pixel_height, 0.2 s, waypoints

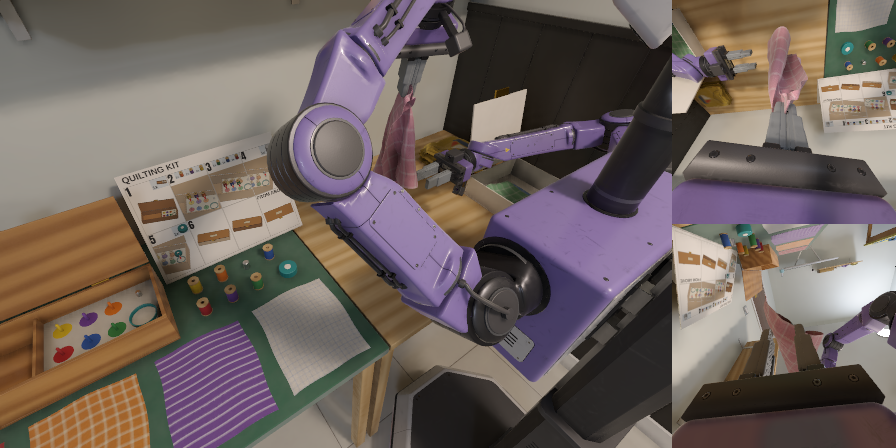R 219 493 713, -85 3 -53, 53 1 -85, 30. L 125 224 620, -7 95 30, -98 0 -21, 3. Base. Camera 717, -1 67 74, 100 2 0

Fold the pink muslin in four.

R416178230495504508499 L412072518500477500501 B500500500
